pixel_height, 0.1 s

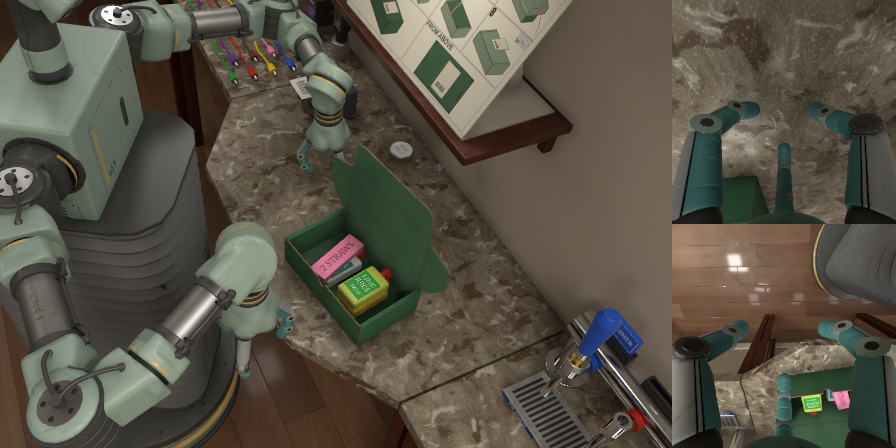R -74 934 508, 0 100 0, 9 0 100, 87, tips 0 -52 147, 45 26 147, -44 26 147. L 52 1041 1015, 5 100 1, 47 -3 88, 63, tips 0 39 146, 34 -20 147, -34 -19 147. Base. Camera 1075, 5 77 63, 100 -7 0

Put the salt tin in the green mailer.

R250341140500500500501t500500500i500500500m500500500 L352156032499484502499t500500500i500500500m500500499 B500500500
